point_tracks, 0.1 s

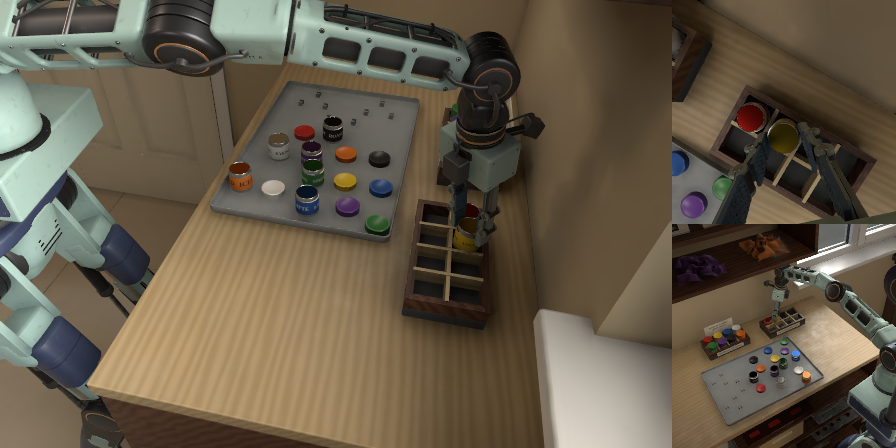R 216 -1 809, 13 66 74, 55 58 -61, 42. Base. Camera 637, 3 -73 -69
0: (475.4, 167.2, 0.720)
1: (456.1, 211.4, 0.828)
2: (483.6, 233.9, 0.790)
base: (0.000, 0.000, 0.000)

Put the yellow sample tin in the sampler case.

0: (473.3, 173.8, 0.728)
1: (456.6, 218.4, 0.834)
2: (479.5, 237.3, 0.802)
